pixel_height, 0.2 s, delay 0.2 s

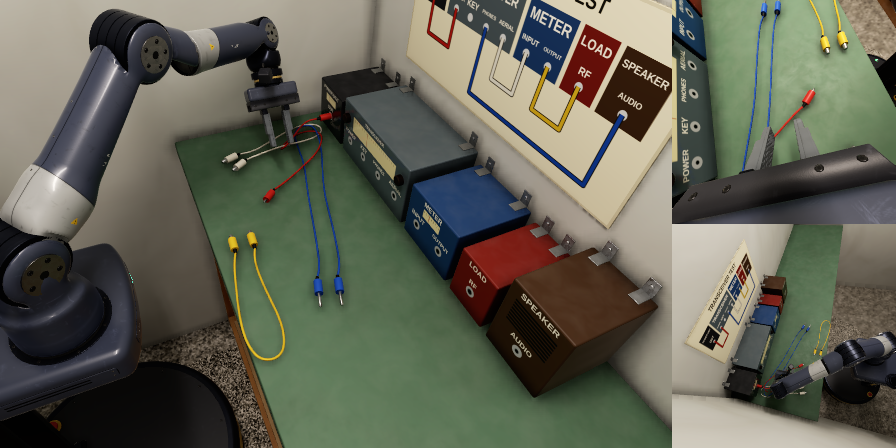R -100 626 871, 23 83 -51, -91 0 -41, 31. Base. Camera 730, 3 72 70, 100 -4 0

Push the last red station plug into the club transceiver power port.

R271155100500562501500 B500500500
